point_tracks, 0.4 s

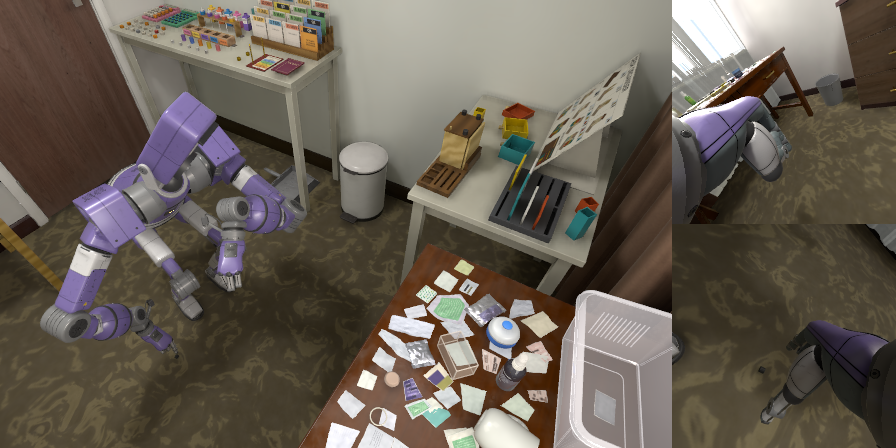R -690 482 1562, -27 54 80, 86 51 -5, 71, tips 15 -12 123, 16 104 124, 6 43 75, -10 40 66. L -300 180 1098, -4 84 54, -9 -54 84, 0, tips 21 -44 80, 17 -48 124, 6 -44 74, -10 -41 66. Base. Camera 1590, -3 -68 -74
0: (160.7, 333.8, 1.466)
1: (153.9, 337.0, 1.564)
2: (172.7, 349.0, 1.559)
3: (0.015, -0.012, 0.123)
4: (0.016, 0.104, 0.124)
5: (0.006, 0.043, 0.075)
6: (-0.010, 0.040, 0.066)
10: (224.2, 252.6, 1.034)
11: (229.4, 284.2, 1.107)
12: (228.5, 289.0, 1.090)
13: (0.021, -0.044, 0.080)
14: (0.017, -0.048, 0.124)
15: (0.006, -0.044, 0.074)
16: (-0.010, -0.041, 0.066)
base: (0.000, 0.000, 0.000)

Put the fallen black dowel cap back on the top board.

0: (164.1, 333.2, 1.491)
1: (159.1, 341.4, 1.582)
2: (172.4, 349.6, 1.576)
3: (0.015, 0.007, 0.125)
4: (0.015, 0.090, 0.125)
5: (0.006, 0.043, 0.074)
10: (224.3, 252.5, 1.034)
11: (229.5, 284.2, 1.107)
12: (228.6, 288.9, 1.090)
14: (0.017, -0.047, 0.125)
